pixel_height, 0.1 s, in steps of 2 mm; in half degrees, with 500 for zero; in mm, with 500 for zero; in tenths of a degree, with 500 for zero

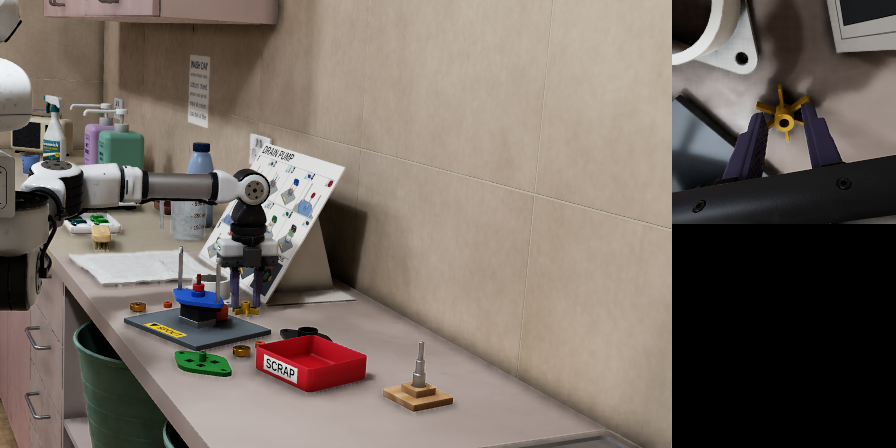R -146 496 1861, 1 100 1, 94 -1 34, 32. Base. Camera 1434, 1 18 98, 100 -6 0

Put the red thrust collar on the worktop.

R245291478
